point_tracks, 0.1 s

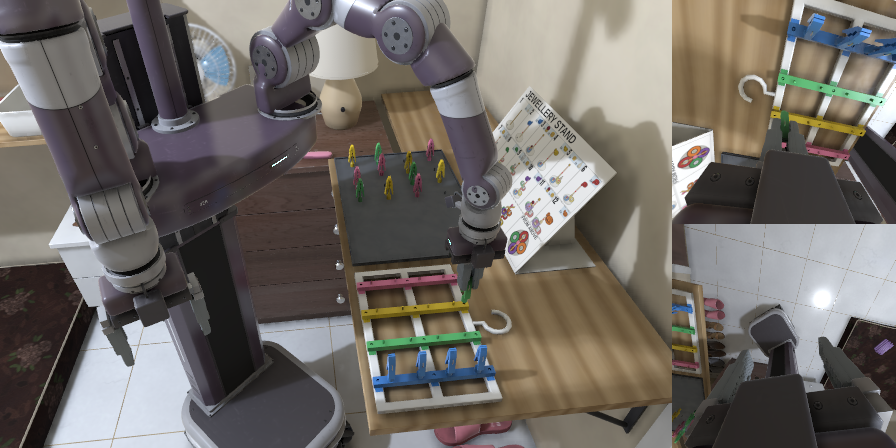R -234 156 660, 4 78 63, -88 32 -34, 94. L 254 109 921, 4 77 64, -99 11 -8, 11. Base. Camera 802, -3 -77 -63
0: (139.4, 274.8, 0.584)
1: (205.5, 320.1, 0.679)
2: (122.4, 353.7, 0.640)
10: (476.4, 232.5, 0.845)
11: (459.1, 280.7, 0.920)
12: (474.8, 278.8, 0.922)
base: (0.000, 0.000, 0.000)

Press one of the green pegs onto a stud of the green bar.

0: (139.4, 275.1, 0.584)
1: (205.5, 320.3, 0.679)
2: (122.4, 353.9, 0.640)
10: (480.6, 250.0, 0.815)
11: (465.2, 298.2, 0.891)
12: (475.8, 297.2, 0.891)
